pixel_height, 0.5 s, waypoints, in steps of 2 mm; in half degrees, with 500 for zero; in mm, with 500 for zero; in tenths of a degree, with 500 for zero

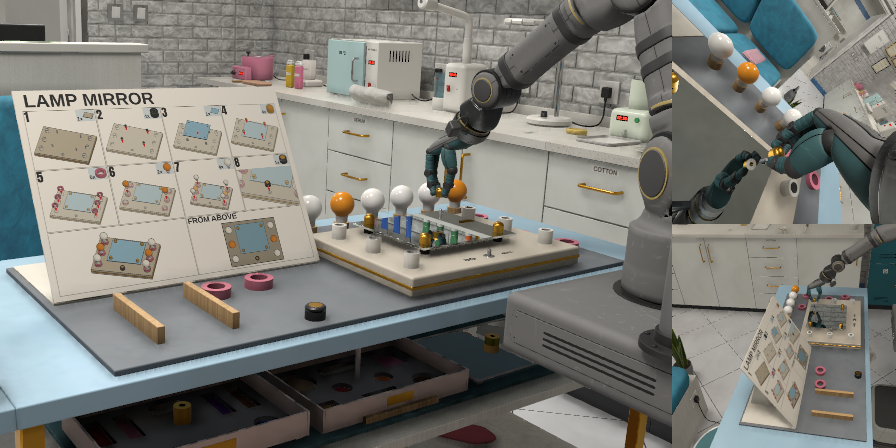R 195 293 1461, 0 100 0, -54 0 84, 10, tips 13 25 104, 20 47 106, 5 48 105. Base. Camera 1234, 1 24 97, 100 -4 0

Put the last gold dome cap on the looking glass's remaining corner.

R441198462500504499490t501510497i499495498m500496498 B500500500
